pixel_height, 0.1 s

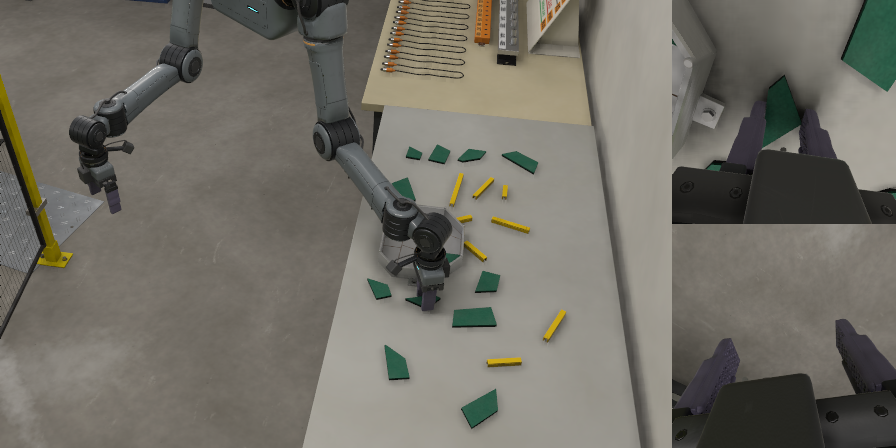R -598 1242 1513, 0 100 0, -67 0 74, 94. L 217 1283 1198, 1 100 0, 16 0 -99, 34. Base. Camera 1301, 0 66 75, 100 -1 0

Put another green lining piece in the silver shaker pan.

R104197059 L427286043500508500466
